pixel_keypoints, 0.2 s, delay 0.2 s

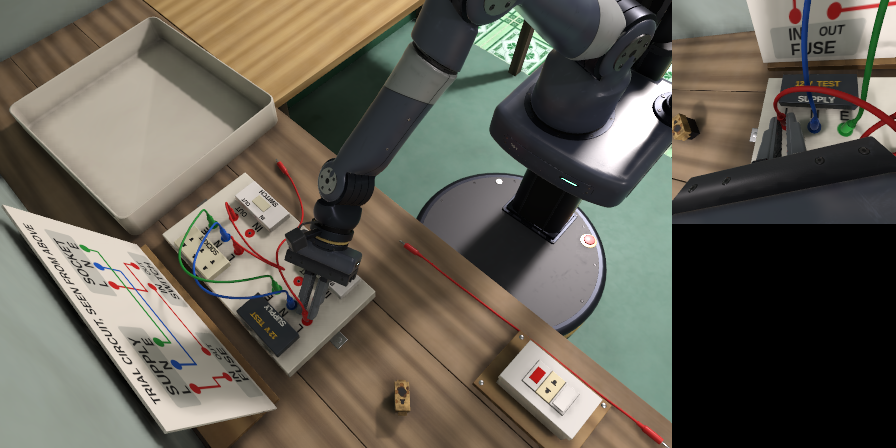R -46 141 846, -28 92 29, -90 -36 27, 9. Camera 853, -6 -51 -86

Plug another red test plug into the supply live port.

R492533515478633517468625514
